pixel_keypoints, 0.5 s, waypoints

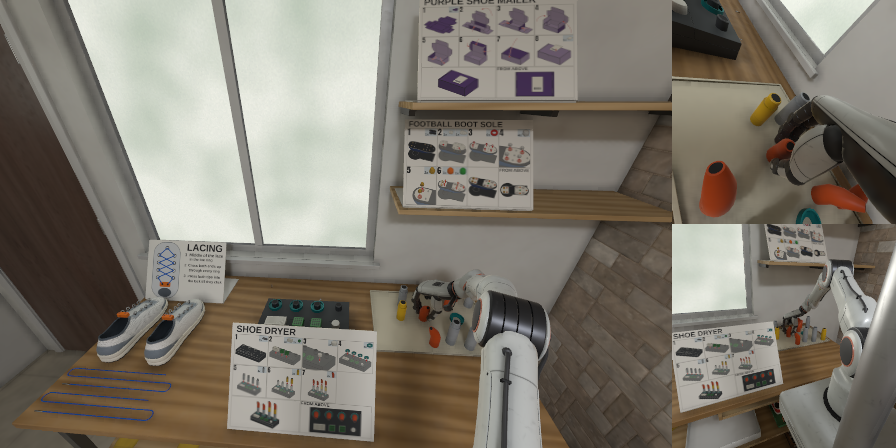R 372 372 1031, -1 86 51, -57 -43 71, 27, tips 22 41 177, 34 89 178, 9 89 179, -14 61 79, -31 59 72. Base. Camera 854, 0 -89 -46

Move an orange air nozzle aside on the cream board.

R592601501589635507583627496t500511498i499495498m499493497r500500500l501499501 B500500500
